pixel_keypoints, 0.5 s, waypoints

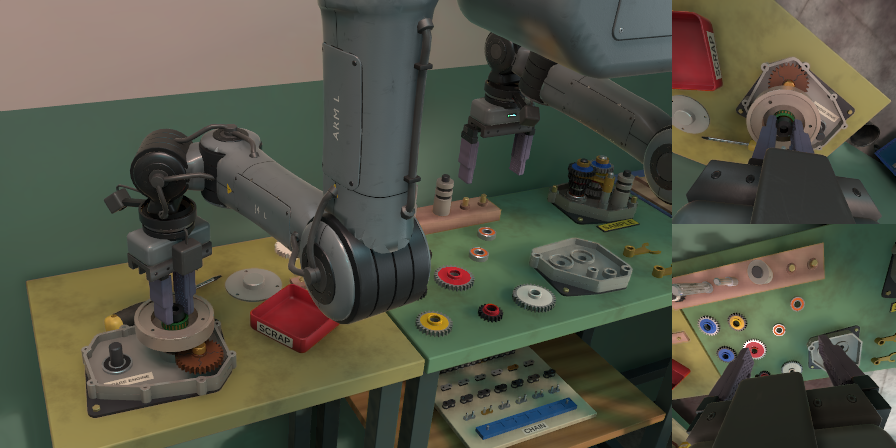R 264 -92 1249, -5 87 50, 91 -16 38, 94. L -214 110 979, -6 87 50, -68 33 -66, 23. Base. Camera 682, 5 -87 -50

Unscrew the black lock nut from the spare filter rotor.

R666318500 L333503499335626504341614493 B500500500
